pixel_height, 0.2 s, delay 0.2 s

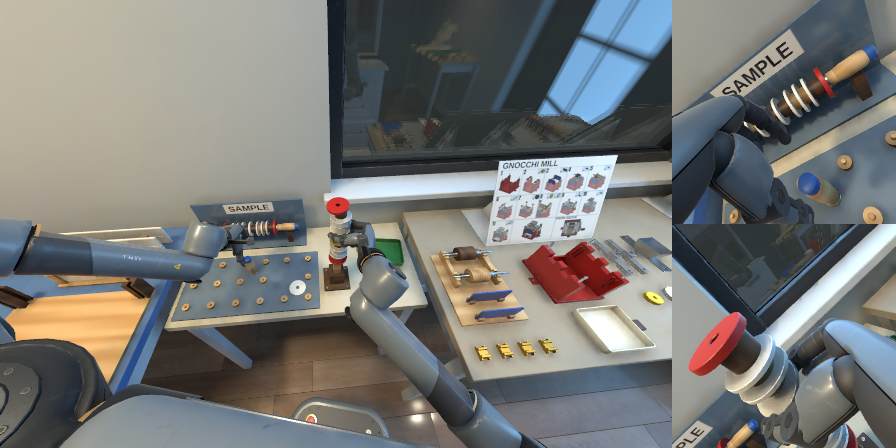R 10 460 405, -76 34 55, 62 13 77, 15, tips 16 17 123, 24 53 123, 6 45 64, -13 42 57. L -298 584 427, 1 100 1, 21 1 -98, 43, tips 17 -5 124, 27 -87 126, 6 -44 74, -13 -40 66. Head 8 47. Camera 715, 0 73 68, 100 0 0

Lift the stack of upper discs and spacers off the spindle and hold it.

R341217300500500499485t503527494i498476489m500500500r500501500 L242249131500500500506t500504499i500496499m500500501r500500501
